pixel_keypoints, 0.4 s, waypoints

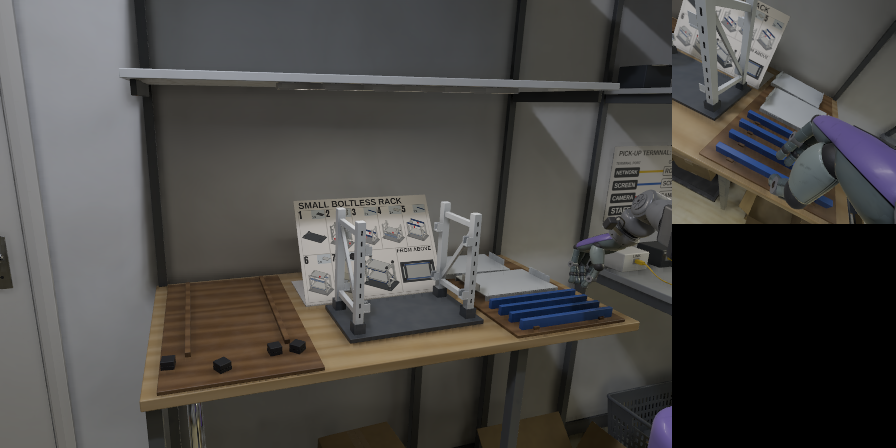R 585 136 1140, -25 96 13, -27 -20 94, 21, tips 15 30 122, 21 65 123, 4 65 123, -13 66 119, -28 68 108. Base. Camera 544, 1 -97 -25

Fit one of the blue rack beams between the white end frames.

R736546527737619538721609541t500499500m499500500l500500500
